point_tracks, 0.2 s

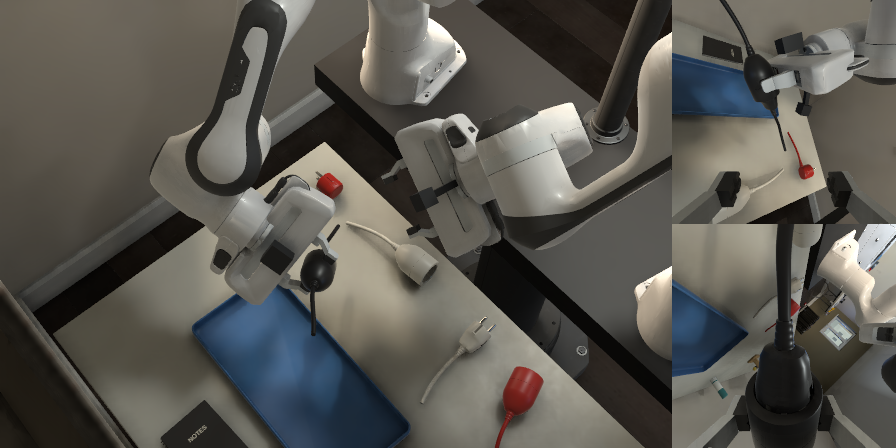R -29 69 1358, 80 58 14, 59 -72 -37, 49. L 100 -30 1350, -83 36 44, -42 -91 -4, 73. Camera 1393, -2 -50 -86
0: (249.7, 222.6, 1.341)
1: (302.2, 285.8, 1.371)
2: (329.1, 253.1, 1.346)
10: (475.3, 171.8, 1.298)
11: (389.6, 174.3, 1.348)
12: (415.8, 231.5, 1.352)

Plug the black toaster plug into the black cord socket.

0: (251.6, 242.8, 1.312)
1: (297.0, 303.4, 1.366)
2: (324.8, 277.5, 1.353)
10: (489.9, 168.0, 1.290)
11: (402.7, 169.6, 1.341)
12: (430.7, 230.1, 1.345)
